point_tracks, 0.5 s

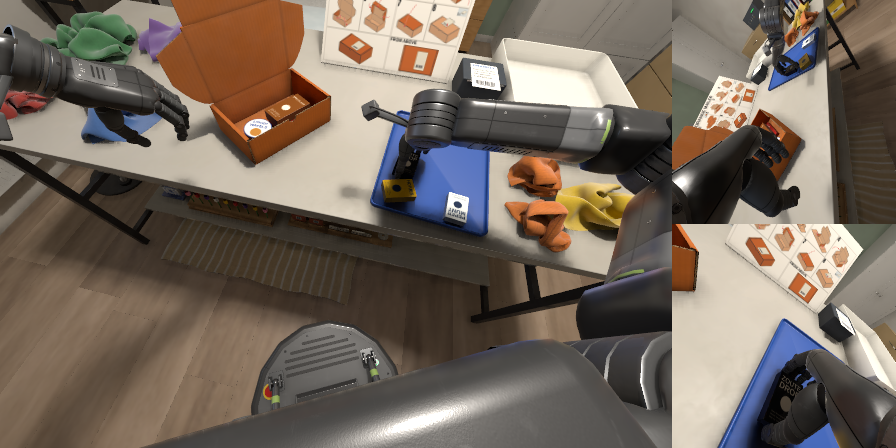R 165 -156 592, -3 47 88, 37 -81 45, 74, tips 16 1 124, 21 89 126, 4 90 126, -13 90 122, -28 85 109. L -305 -153 425, -13 27 96, -92 34 -22, 42, tips 15 -18 124, 21 -75 125, 4 -75 125, -12 -75 121, -28 -77 109. Base. Camera 1245, 4 -47 -88
0: (419.5, 116.9, 0.486)
1: (397.7, 172.9, 0.571)
2: (407.3, 146.2, 0.613)
3: (0.016, 0.001, 0.124)
4: (0.021, 0.089, 0.126)
5: (0.004, 0.090, 0.126)
6: (-0.013, 0.090, 0.122)
7: (-0.028, 0.085, 0.109)
10: (108.4, 78.3, 0.310)
11: (141.5, 140.2, 0.418)
12: (179.5, 131.1, 0.431)
13: (0.015, -0.018, 0.124)
14: (0.021, -0.075, 0.125)
15: (0.004, -0.075, 0.125)
16: (-0.012, -0.075, 0.121)
17: (-0.028, -0.077, 0.109)
base: (0.000, 0.000, 0.000)

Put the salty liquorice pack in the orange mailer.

0: (420.1, 115.3, 0.483)
1: (399.1, 169.0, 0.572)
2: (406.9, 147.5, 0.606)
3: (0.016, 0.020, 0.124)
4: (0.021, 0.080, 0.126)
5: (0.004, 0.085, 0.125)
6: (-0.013, 0.087, 0.122)
7: (-0.028, 0.087, 0.109)
10: (108.2, 78.3, 0.310)
11: (141.5, 140.3, 0.418)
12: (179.4, 131.1, 0.431)
